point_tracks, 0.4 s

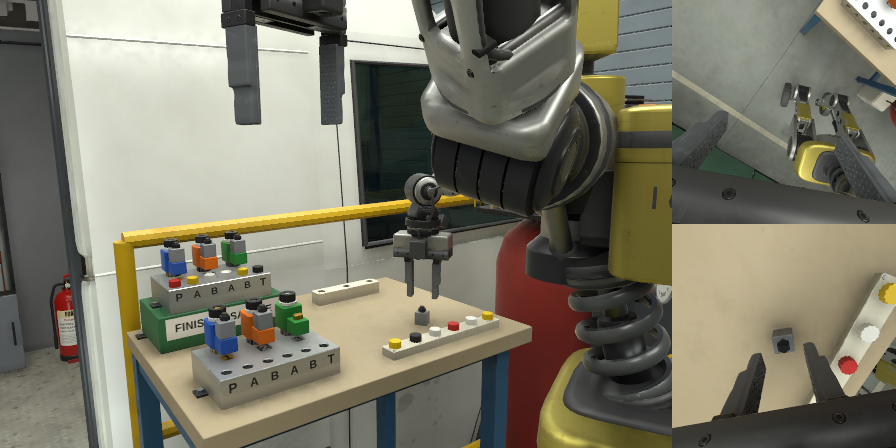R 177 137 1074, 2 99 17, 92 5 -39, 40. L -37 -100 467, 2 98 17, 55 -16 82, 110. Base. Camera 391, -2 -99 -17
0: (422.0, 232.6, 1.054)
1: (407.4, 288.8, 1.086)
2: (436.4, 291.7, 1.063)
10: (287.8, -34.4, 0.446)
11: (333.2, 111.5, 0.520)
12: (242.6, 108.4, 0.413)
base: (0.000, 0.000, 0.000)

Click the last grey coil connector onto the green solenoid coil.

0: (421.3, 253.3, 1.060)
1: (407.0, 308.4, 1.094)
2: (435.4, 312.1, 1.067)
